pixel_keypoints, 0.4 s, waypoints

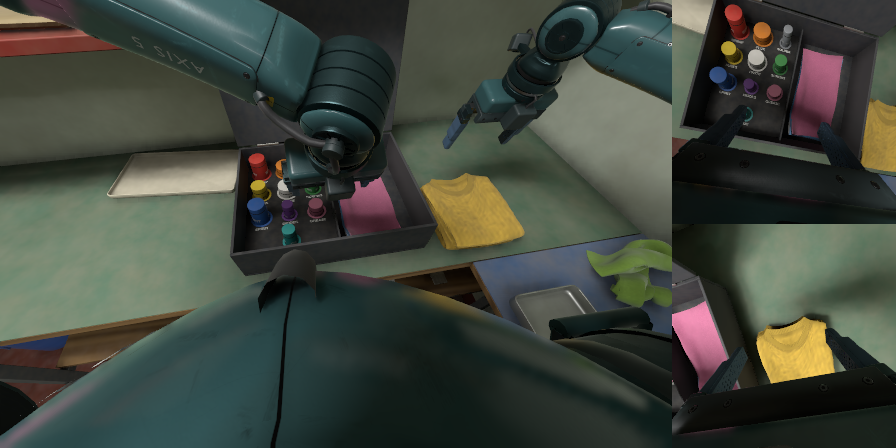R 284 -171 489, -3 34 94, 99 -10 6, 110. L -9 -64 384, -8 13 99, 98 -14 10, 100. Base. Head -8 55. Camera 459, 0 -57 -82

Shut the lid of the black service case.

R683296499 L500391501530432500457447501 B486498500 E500500
